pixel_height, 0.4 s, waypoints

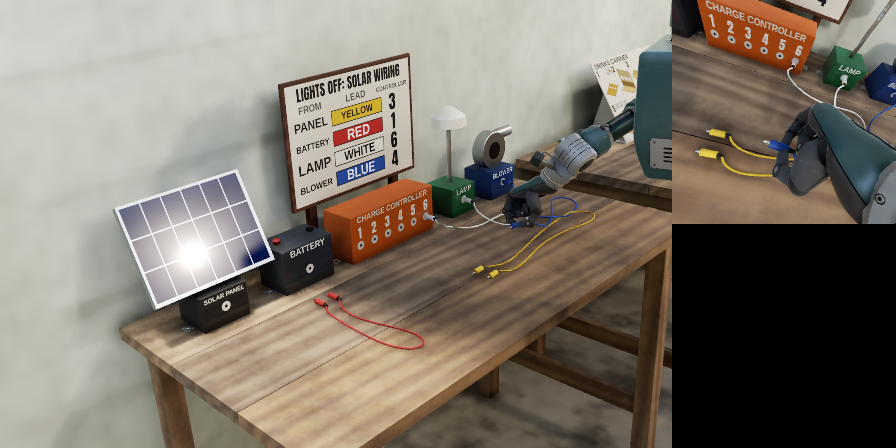R 377 692 1609, -25 94 -24, -56 6 82, 1, tips 18 34 106, 19 56 108, 6 45 63, -10 42 57, -22 41 52. Base. Camera 770, -3 37 93, 100 8 0

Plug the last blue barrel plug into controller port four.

R488223085496550498499t501508496i502492496m500500501r499501500l500500501 B500500500
